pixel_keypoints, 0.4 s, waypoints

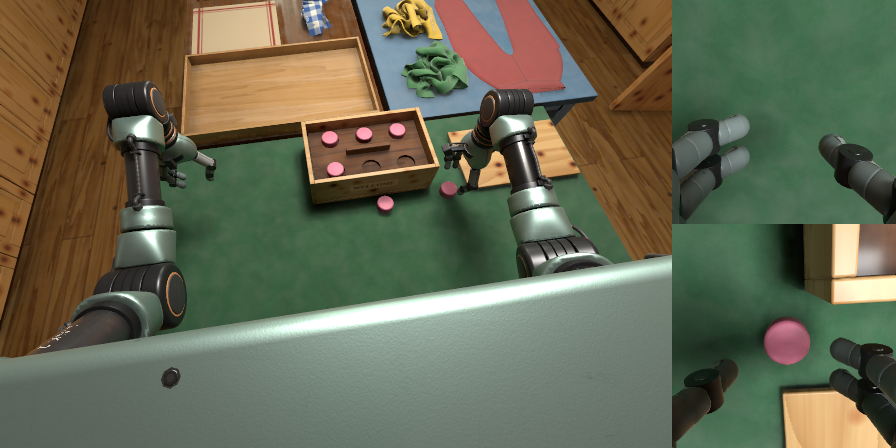R 313 -122 810, -4 42 91, -16 -90 41, 61, tips 0 -40 146, 12 38 147, -12 39 147. L -332 -109 737, -1 38 93, 99 -14 6, 46, tips 0 32 146, 12 -31 147, -12 -31 146. Base. Camera 770, 0 -42 -91

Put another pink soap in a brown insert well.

R629406574616466564606425565t500500500i500500500m500500500 L334384500371427500346433500t500500500i500500500m500501500 B500500500
